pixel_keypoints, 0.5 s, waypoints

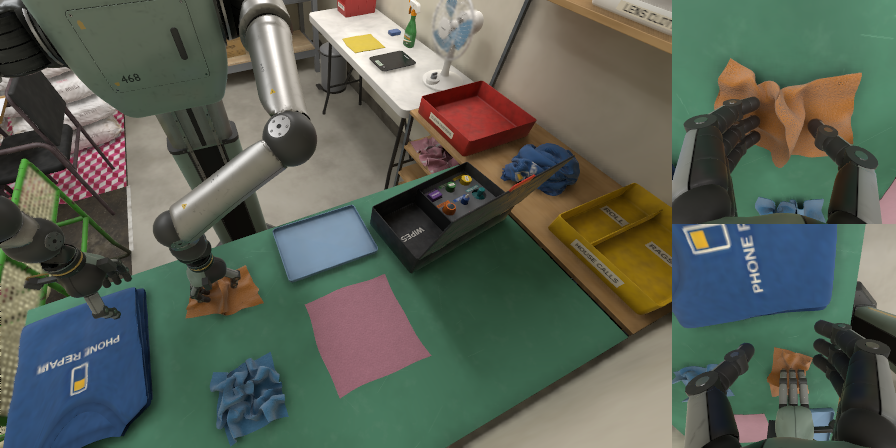R -510 166 699, 0 59 81, -36 -75 55, 69, tips 0 -45 145, 23 42 147, 0 42 147, -23 42 147. L -325 178 847, -2 59 81, 96 -23 19, 55, tips 0 37 145, 23 -35 146, 0 -36 147, -23 -36 146. Base. Camera 820, 0 -59 -81

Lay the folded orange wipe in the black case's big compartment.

R245569500279634497280579503t500500500i500500500m500500500r500500500 L370565511399589510369601509t500500500i500500500m500500500r500500500 B500500500
